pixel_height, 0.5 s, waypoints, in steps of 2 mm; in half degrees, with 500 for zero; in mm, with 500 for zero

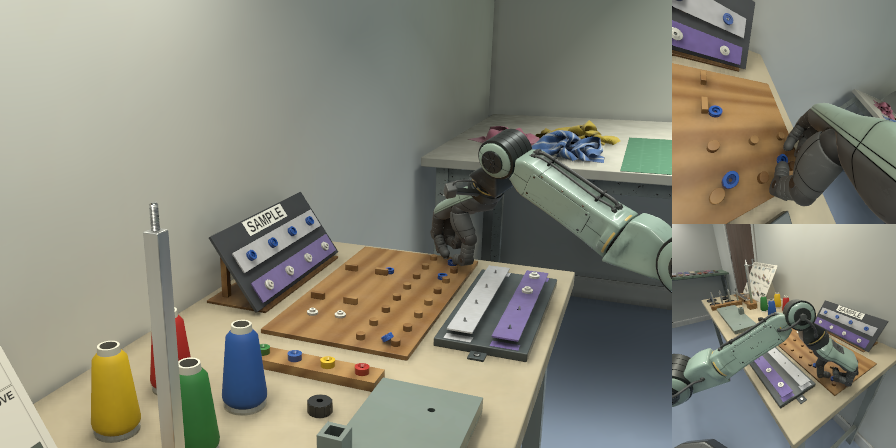R 220 459 1300, -1 100 0, -36 0 93, 11, tips 22 35 129, 23 77 131, 8 52 90, -13 49 80. Camera 1272, 0 28 96, 100 1 0

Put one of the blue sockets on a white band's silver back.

R451261406500500500490t501505500i502490500m500500499r500500500
